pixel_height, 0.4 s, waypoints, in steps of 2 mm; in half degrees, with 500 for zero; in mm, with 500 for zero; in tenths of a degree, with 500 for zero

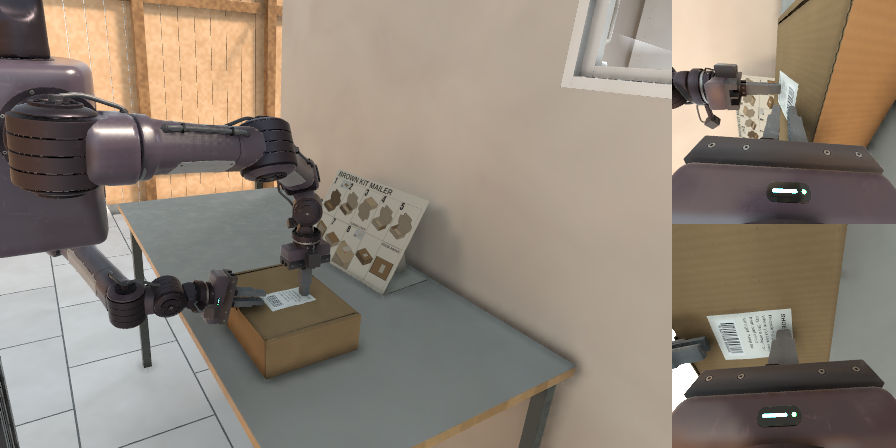R -44 554 1032, 0 100 0, 85 0 53, 0. L -145 545 969, 82 25 52, -21 97 -13, 10. Base. Camera 1461, 2 34 94, 100 -6 0

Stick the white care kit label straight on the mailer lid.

R303289453500500500500 L254297458501500501500 B500500500
